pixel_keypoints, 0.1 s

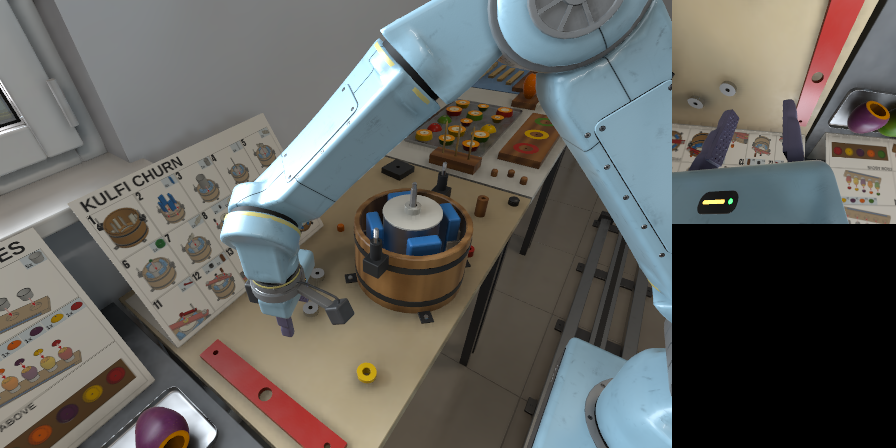R -69 149 529, 6 78 62, -28 61 -74, 55. Base. Camera 564, -6 -78 -62

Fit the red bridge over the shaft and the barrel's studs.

R415617493446666490417730498 B500500500
